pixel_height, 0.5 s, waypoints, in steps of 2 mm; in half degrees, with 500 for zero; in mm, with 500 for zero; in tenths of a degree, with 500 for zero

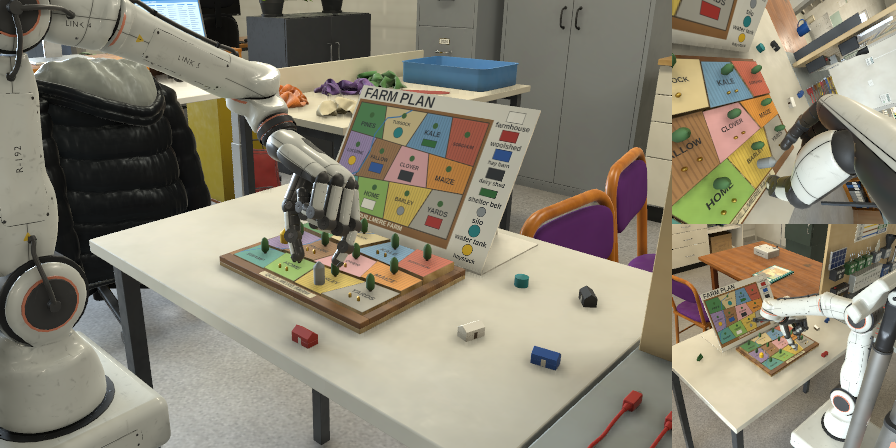R -33 409 953, -10 93 -36, 91 -6 -40, 28, tips 21 32 177, 21 102 178, 9 62 99, -14 57 87, -31 56 79. Base. Camera 1284, 0 35 93, 100 1 0

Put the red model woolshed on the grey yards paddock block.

R309256450512521497501t500499500i500501500m500501506r500500505l500499505 B500500500
